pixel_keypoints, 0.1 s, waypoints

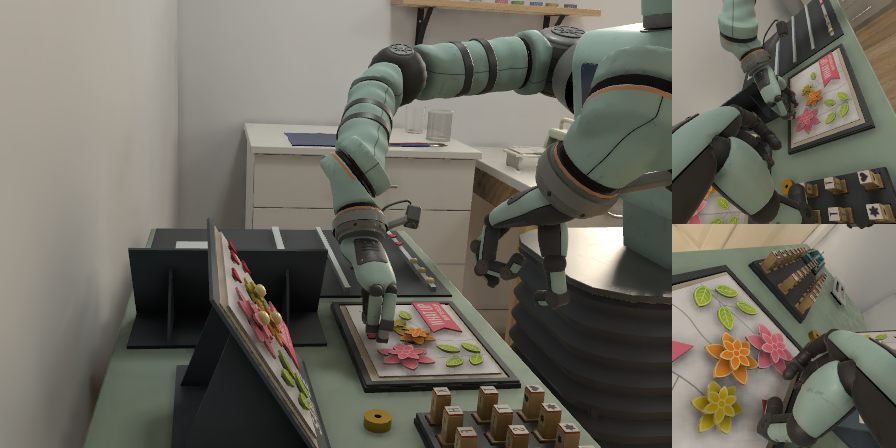R 45 131 819, -4 98 19, 16 20 -97, 12, tips 14 22 91, 14 57 91, 6 36 62. L 157 65 632, -6 96 26, 61 24 -76, 25, tips 13 -13 91, 13 -65 92, 6 -36 63. Base. Camera 1152, 5 -96 -26

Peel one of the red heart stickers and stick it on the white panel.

R546486520537629522544645517t500499500i500500501m500500500 L693406502699620498654593504t501500500i500500500m500500500 B500501500
